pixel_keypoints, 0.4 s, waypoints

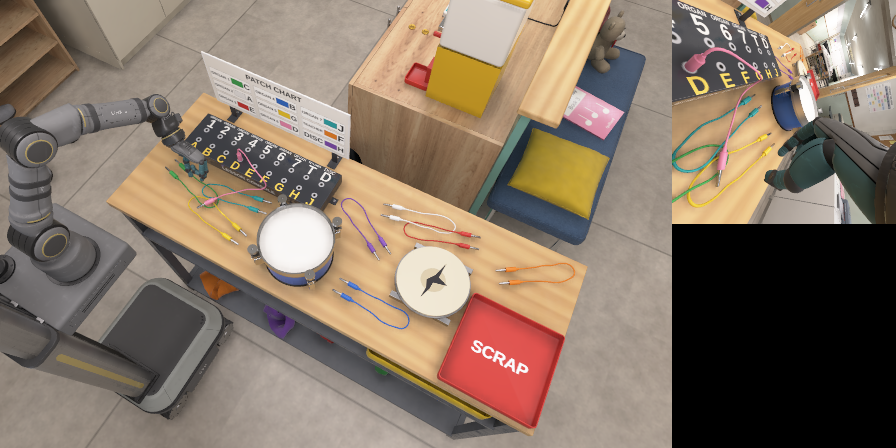R -403 -138 1315, -14 71 69, 92 36 -18, 13, tips 12 21 105, 13 58 105, 5 37 62. Base. Camera 1259, 0 -45 -89

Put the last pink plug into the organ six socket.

R373402543365442540368451538t500500500i500500501m500500500 B500500500
